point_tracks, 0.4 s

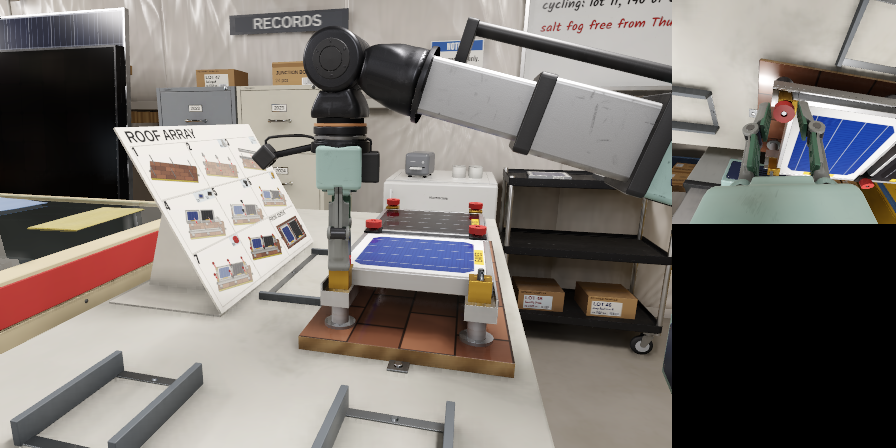R 5 36 587, 0 98 22, 7 -22 97, 34. Base. Camera 1157, 0 -98 -22
0: (339.2, 155.8, 0.561)
1: (337.5, 258.4, 0.560)
2: (340.2, 246.3, 0.613)
base: (0.000, 0.000, 0.000)

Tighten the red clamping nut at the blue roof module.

0: (339.2, 155.9, 0.561)
1: (355.7, 256.4, 0.569)
2: (323.3, 248.2, 0.605)
